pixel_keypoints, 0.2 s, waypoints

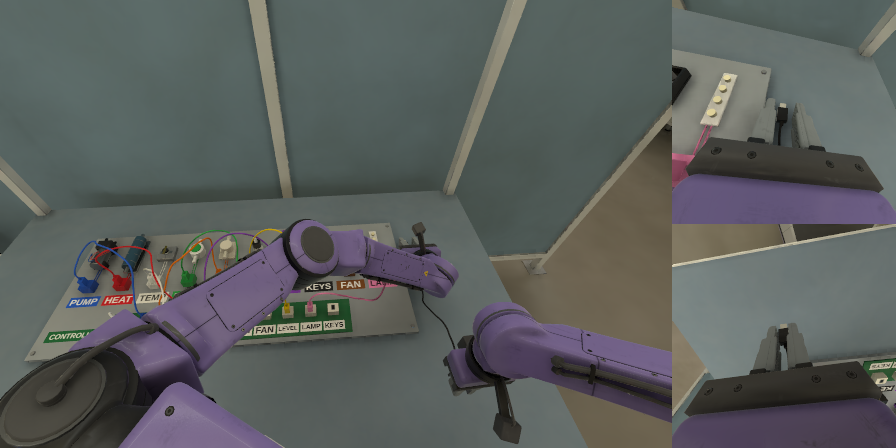R 229 293 545, 0 68 73, -99 9 -8, 15. L 205 54 853, -6 -29 96, 100 -5 5, 26. Base. Camera 696, 0 -68 -73

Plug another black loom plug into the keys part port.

R648704500629737499619739501 L582555518577529515562531515 B500500500
